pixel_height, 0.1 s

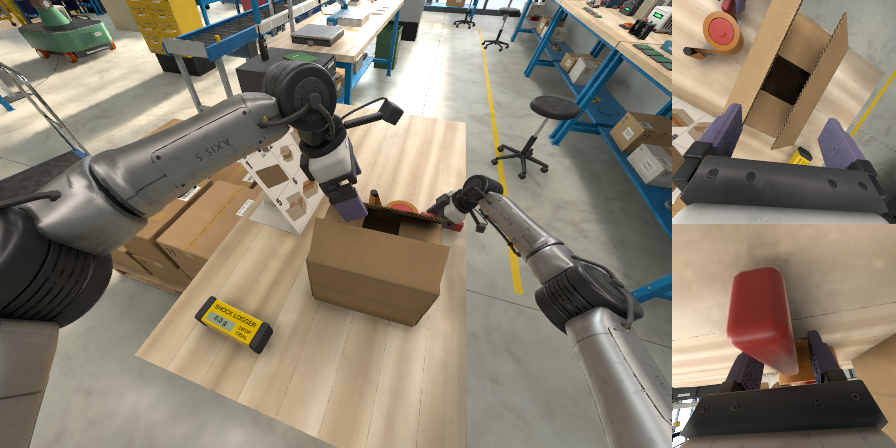R 309 597 520, -47 87 16, -33 0 -94, 55. L 27 288 318, 42 91 1, 3 0 -100, 94. Base. Head -12 50. Camera 625, 0 77 64, 100 0 0

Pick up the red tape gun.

R430219025500500500500 L351189336 E500500
